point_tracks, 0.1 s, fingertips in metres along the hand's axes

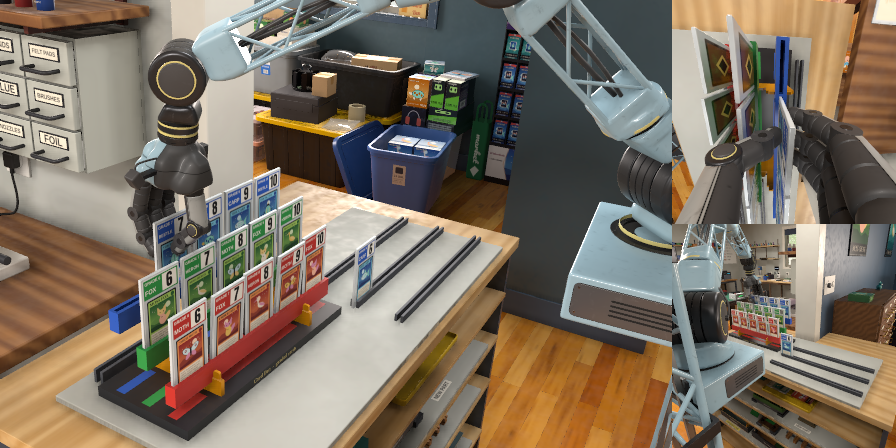R -263 25 1130, -15 88 46, -84 -36 41, 0, tips 0 -13 175, 30 10 178, 0 10 178, -30 11 178. Base. Camera 743, 5 -91 -40
0: (175.0, 171.0, 1.075)
1: (176.4, 241.1, 1.126)
2: (167.2, 236.5, 1.134)
3 thumb: (0.000, -0.013, 0.175)
4 index: (0.030, 0.010, 0.178)
5 middle: (0.000, 0.010, 0.178)
6 ring: (-0.030, 0.011, 0.178)
base: (0.000, 0.000, 0.000)

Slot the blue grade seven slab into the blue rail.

0: (175.2, 171.2, 1.075)
1: (176.5, 241.2, 1.126)
2: (167.3, 236.7, 1.134)
3 thumb: (0.000, -0.010, 0.173)
4 index: (0.030, 0.008, 0.177)
5 middle: (0.000, 0.008, 0.177)
6 ring: (-0.030, 0.009, 0.177)
